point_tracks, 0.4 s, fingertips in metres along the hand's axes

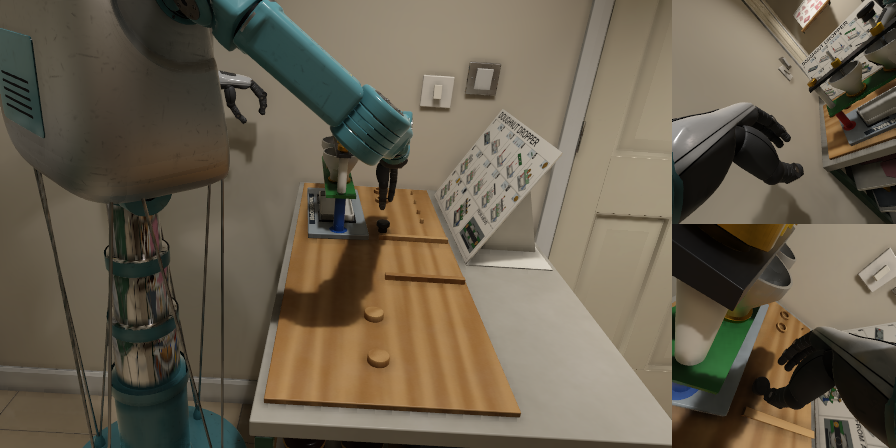R 113 -57 1226, -7 91 40, 23 -38 90, 42, tips 15 19 125, 21 76 126, 4 75 126. L -224 -294 1407, 33 79 52, -87 47 -15, 39, tips 15 -20 125, 21 -73 126, 4 -74 125. Base. Camera 532, 7 -91 -41
0: (389.3, 148.5, 1.178)
1: (381.6, 203.0, 1.198)
2: (385.5, 194.1, 1.254)
3 thumb: (0.015, 0.019, 0.125)
4 index: (0.021, 0.076, 0.126)
5 middle: (0.004, 0.075, 0.126)
10: (231.8, 70.9, 1.344)
11: (241.3, 117.8, 1.402)
12: (260.9, 108.2, 1.411)
13 thumb: (0.015, -0.020, 0.125)
14 index: (0.021, -0.073, 0.126)
15 middle: (0.004, -0.074, 0.125)
base: (0.000, 0.000, 0.000)

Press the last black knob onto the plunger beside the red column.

0: (388.1, 161.6, 1.190)
1: (380.7, 215.4, 1.211)
2: (384.6, 205.9, 1.266)
4 index: (0.021, 0.075, 0.126)
5 middle: (0.005, 0.075, 0.126)
10: (231.8, 70.8, 1.344)
11: (241.2, 117.8, 1.402)
12: (261.0, 108.2, 1.411)
14 index: (0.021, -0.074, 0.125)
